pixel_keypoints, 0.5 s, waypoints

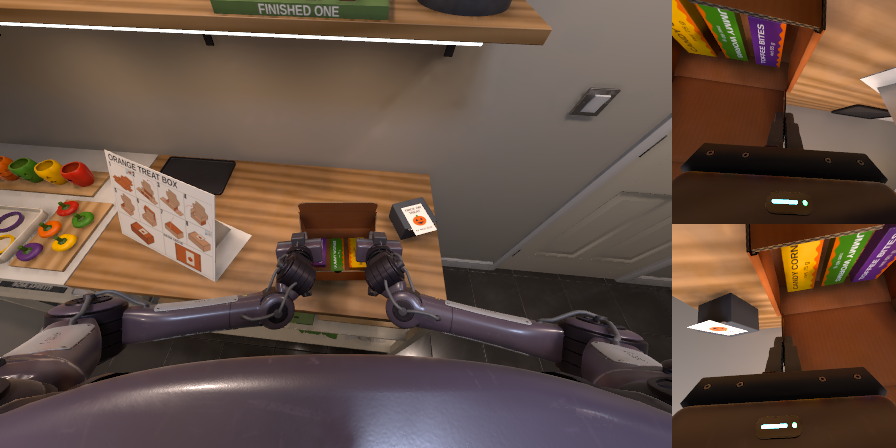R 109 35 728, 3 -34 94, -100 -6 1, 2. L -96 37 727, -6 -34 94, -100 9 -3, 2. Base. Head 0 56. Camera 772, 0 -56 -83

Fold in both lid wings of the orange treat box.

R540585556538535519534535519 L465586558464536521469536520 B500500500 E500500
